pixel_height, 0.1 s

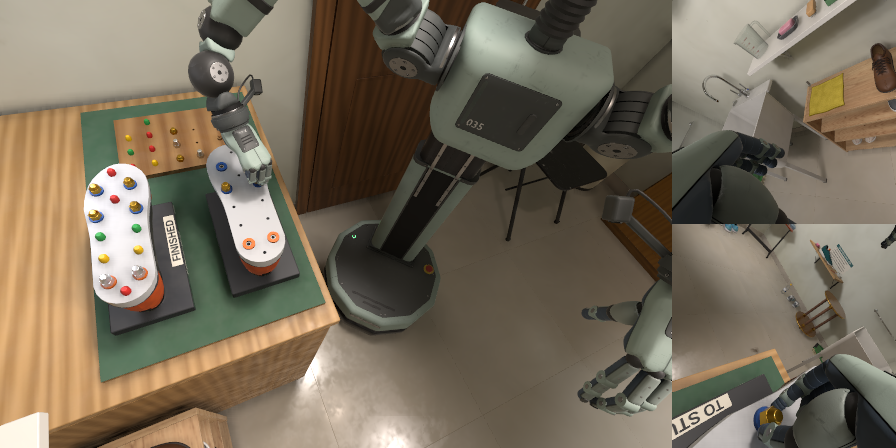R -75 546 432, 0 100 0, 67 0 -74, 4, tips 11 27 104, 13 51 105, 5 37 57, -8 34 51. L 349 357 76, 0 100 0, 38 0 92, 81, tips 13 10 103, 18 -89 104, 3 -89 105, -11 -90 102. Base. Camera 737, 13 84 52, 99 -15 0

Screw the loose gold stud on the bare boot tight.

R257176191500553500496t504512497i502489496m500500498r500500498 L590352380500500500500 B500500500
